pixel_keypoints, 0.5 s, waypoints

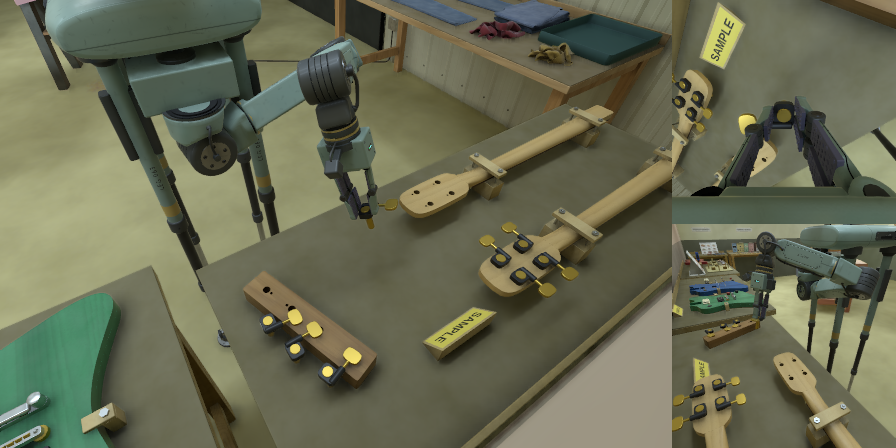R 53 -36 705, 29 76 58, -91 3 42, 26. Base. Camera 665, -1 -69 -73

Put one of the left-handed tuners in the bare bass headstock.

R581348551586428570579422559
